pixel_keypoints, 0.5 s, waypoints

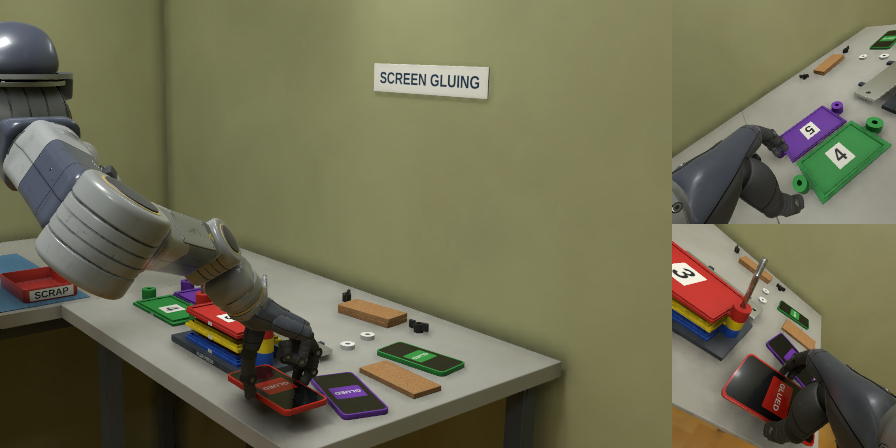R -82 221 1165, -1 98 21, 80 -12 59, 68, tips 14 4 124, 24 86 126, 6 87 125, -10 42 56, -22 41 51. L -372 70 1667, 9 100 2, -88 9 -47, 64, tips 15 -7 125, 24 -86 126, 7 -86 126, -10 -40 66, -21 -39 60. Base. Camera 500, 2 -98 -20

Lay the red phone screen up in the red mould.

R492523561472647564511633554t501512500i499491500m500498500r500500500l501500500 L309462500296554501334547499i500500500m500500500r500500500l500500499 B500500500
